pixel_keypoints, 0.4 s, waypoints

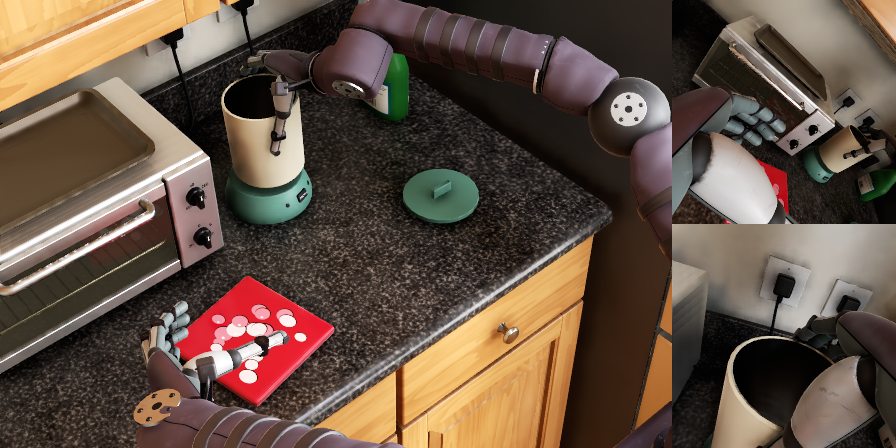R -111 -159 1678, -37 60 71, -41 -79 45, 113, tips 15 -15 141, 21 115 137, 4 111 140, -13 107 137, -28 108 120. L -122 116 1268, 46 -44 77, 89 17 -43, 114, tips 15 24 137, 21 -109 141, 4 -109 141, -13 -110 136, -28 -111 118. Camera 1223, -4 -71 -70

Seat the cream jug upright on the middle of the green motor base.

R452255503439382505409295500t500530505i499480503m500487501r500497500l501500500 L331738500443670500343632500
